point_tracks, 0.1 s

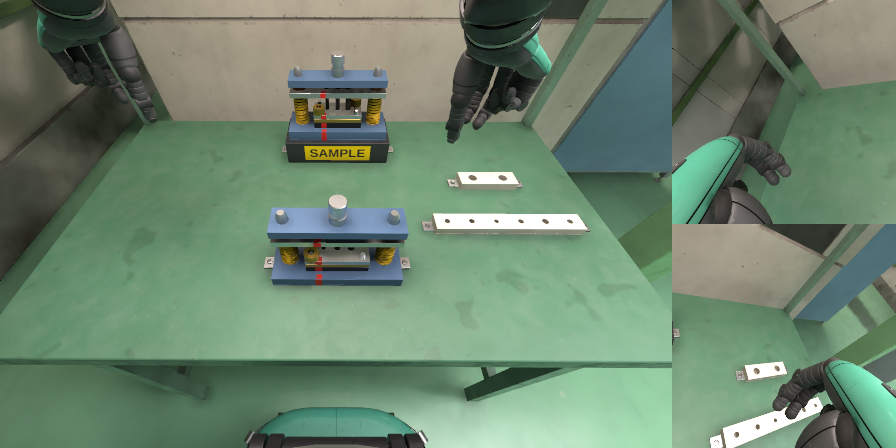R 173 -134 378, -1 62 79, 72 -54 44, 36, tips 14 22 124, 24 72 125, 7 73 125, -10 40 65, -21 39 59. L -284 -175 400, -1 63 78, 71 55 -44, 62, tips 15 -8 124, 23 -85 125, 6 -86 126, -10 -40 66, -21 -39 60. Base. Head 0 44. Camera 465, 0 -62 -78
0: (507.1, 16.9, 0.283)
1: (452.3, 131.9, 0.365)
2: (473.8, 115.7, 0.390)
3: (0.014, 0.022, 0.124)
4: (0.024, 0.072, 0.125)
5: (0.007, 0.073, 0.125)
6: (-0.010, 0.040, 0.065)
7: (-0.021, 0.039, 0.059)
10: (75.8, -5.9, 0.307)
11: (147.9, 111.3, 0.382)
12: (125.1, 90.4, 0.418)
13: (0.015, -0.008, 0.124)
14: (0.023, -0.085, 0.125)
15: (0.006, -0.086, 0.126)
16: (-0.010, -0.040, 0.066)
17: (-0.021, -0.039, 0.060)
base: (0.000, 0.000, 0.000)
head: (0.001, 0.771)

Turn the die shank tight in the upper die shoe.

0: (556.5, 2.4, 0.292)
1: (492.3, 118.0, 0.374)
2: (511.2, 102.7, 0.398)
3: (0.014, 0.021, 0.124)
6: (-0.010, 0.040, 0.066)
10: (76.6, -5.7, 0.307)
11: (148.3, 111.4, 0.382)
12: (125.4, 90.4, 0.419)
13: (0.015, -0.008, 0.125)
15: (0.006, -0.085, 0.126)
base: (0.000, 0.000, -0.001)
